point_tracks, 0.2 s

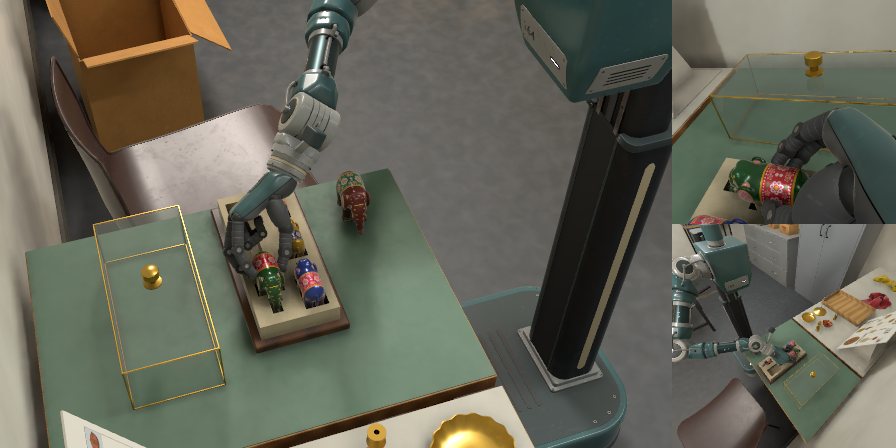R -101 61 1309, 18 98 5, -96 19 -22, 28, tips 15 26 124, 23 68 125, 6 70 125, -10 43 56, -22 42 51. Base. Camera 1079, 0 -67 -74
0: (249.9, 183.7, 1.303)
1: (281.5, 262.1, 1.314)
2: (249.0, 268.7, 1.304)
3: (0.015, 0.026, 0.124)
4: (0.023, 0.068, 0.125)
5: (0.006, 0.070, 0.125)
6: (-0.010, 0.043, 0.056)
7: (-0.022, 0.042, 0.051)
base: (0.000, 0.000, 0.000)

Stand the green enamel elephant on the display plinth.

0: (250.1, 186.5, 1.307)
1: (276.7, 265.6, 1.316)
2: (254.2, 270.2, 1.309)
3: (0.016, 0.038, 0.121)
4: (0.023, 0.063, 0.124)
5: (0.006, 0.064, 0.123)
6: (-0.010, 0.043, 0.055)
7: (-0.021, 0.041, 0.052)
